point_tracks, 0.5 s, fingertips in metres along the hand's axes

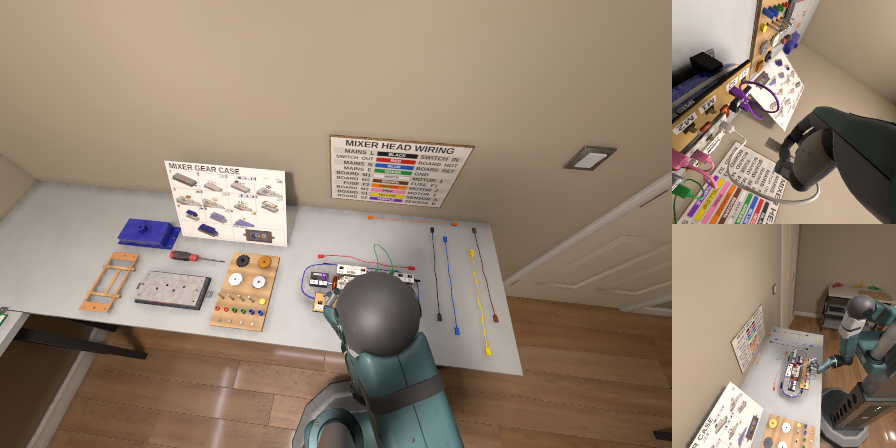R 30 182 742, 33 -67 67, -93 -34 12, 0, tips 17 45 106, 19 55 108, 7 45 63. Base. Head 82 58. Camera 930, 0 -53 -85
0: (330.9, 329.3, 0.662)
1: (349.1, 290.3, 0.741)
2: (342.3, 287.6, 0.743)
3 thumb: (0.017, 0.045, 0.106)
4 index: (0.019, 0.055, 0.108)
5 middle: (0.007, 0.045, 0.063)
base: (0.000, 0.000, 0.000)
head: (1.432, 1.014)

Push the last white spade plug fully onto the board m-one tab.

0: (330.6, 330.1, 0.669)
1: (348.7, 291.4, 0.749)
2: (341.9, 288.8, 0.751)
3 thumb: (0.020, 0.058, 0.098)
4 index: (0.021, 0.043, 0.101)
base: (0.000, 0.000, 0.001)
